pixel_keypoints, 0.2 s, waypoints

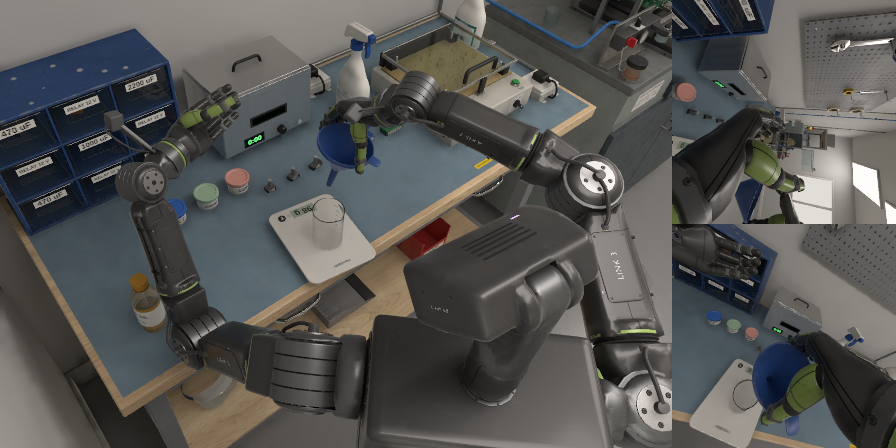R 12 -147 1079, -24 64 73, -53 -71 46, 96, tips 15 -13 122, 21 110 122, 4 105 126, -12 103 122, -28 102 104. L -190 -228 1004, 81 -58 0, 24 35 -91, 84, tips 15 3 125, 21 -96 125, 4 -96 125, -13 -96 121, -27 -95 107. Camera 1004, 5 -65 -76

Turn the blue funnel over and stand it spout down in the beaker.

R507326501516426504482376502t499510502i500494502m500495501r500496501l500501500 L315381463377329479368317478t500500500i500500500m500500500r500500500l500498499
